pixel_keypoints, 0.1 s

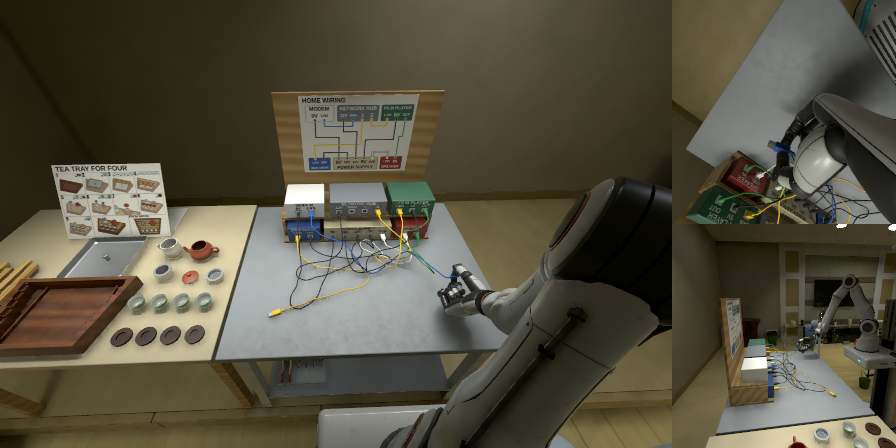R 375 161 866, -17 -54 82, 5 83 56, 0, tips 24 50 154, 26 79 156, 9 64 89, -14 61 80, -31 59 72. Base. Head -2 42. Camera 794, 0 -74 -67

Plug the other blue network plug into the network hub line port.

R634621514615570500613579508t501508497i501493497m500499500r499500500l501500500 B500500500
